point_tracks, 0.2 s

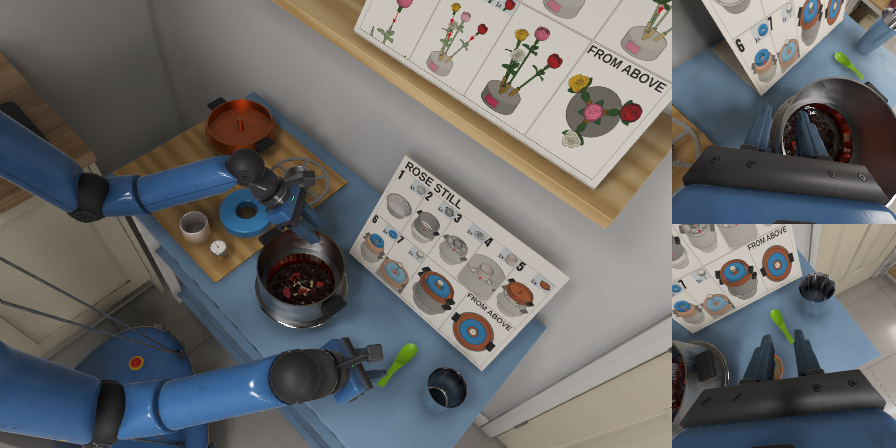R 68 262 871, 57 17 80, 43 77 -47, 30. L -47 15 1060, 59 57 58, -19 79 -58, 35. Base. Camera 1050, 6 -55 -83
0: (334.5, 369.9, 0.774)
1: (365.6, 352.5, 0.882)
2: (378.2, 377.1, 0.859)
10: (279.0, 197.7, 0.991)
11: (311.3, 239.5, 1.044)
12: (316.7, 220.0, 1.076)
base: (0.000, 0.000, 0.000)

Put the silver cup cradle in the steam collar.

0: (334.4, 369.8, 0.774)
1: (365.5, 352.5, 0.882)
2: (378.2, 377.0, 0.859)
10: (277.7, 185.5, 0.974)
11: (310.8, 228.1, 1.029)
12: (315.6, 208.6, 1.061)
